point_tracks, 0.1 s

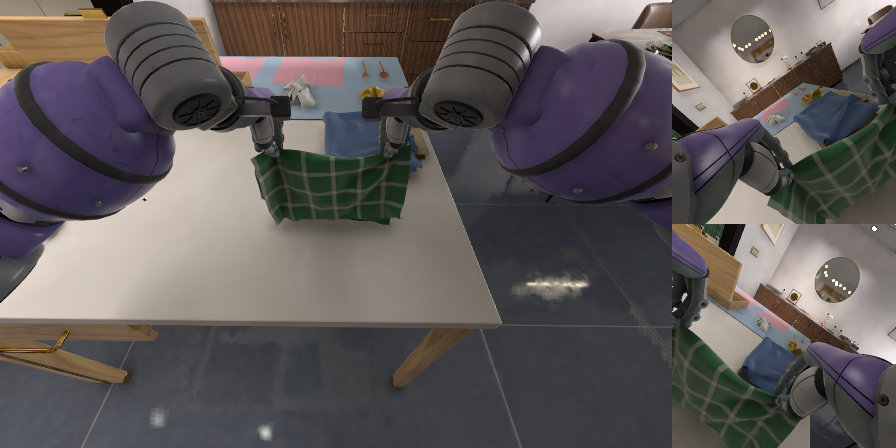R 88 -124 433, -4 47 88, -5 -88 47, 0, tips 16 43 122, 22 55 125, 4 54 124, -12 51 121. L -104 -123 433, 4 48 88, -5 88 -47, 0, tips 17 -44 122, 22 -58 125, 4 -57 124, -12 -54 122. Base. Head 0 50. Camera 1249, 0 -64 -77
0: (408.1, 80.1, 0.327)
1: (388.4, 153.3, 0.429)
2: (386.6, 144.3, 0.438)
3: (0.016, 0.043, 0.122)
4: (0.022, 0.055, 0.125)
5: (0.004, 0.054, 0.124)
6: (-0.012, 0.051, 0.121)
10: (248.1, 80.3, 0.328)
11: (271.5, 153.7, 0.429)
12: (273.5, 144.8, 0.438)
13: (0.017, -0.044, 0.122)
14: (0.022, -0.058, 0.125)
15: (0.004, -0.057, 0.124)
16: (-0.012, -0.054, 0.122)
base: (0.000, 0.000, 0.000)
head: (-0.002, 0.872)

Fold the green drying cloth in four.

0: (406.9, 75.5, 0.337)
1: (387.7, 148.0, 0.438)
2: (386.1, 139.3, 0.448)
3: (0.017, 0.055, 0.117)
4: (0.021, 0.046, 0.122)
5: (0.005, 0.052, 0.123)
6: (-0.012, 0.052, 0.121)
10: (250.6, 75.7, 0.337)
11: (272.9, 148.5, 0.438)
12: (274.8, 139.8, 0.448)
13: (0.017, -0.053, 0.118)
14: (0.021, -0.050, 0.122)
15: (0.004, -0.054, 0.123)
16: (-0.013, -0.055, 0.122)
head: (0.000, 0.869)
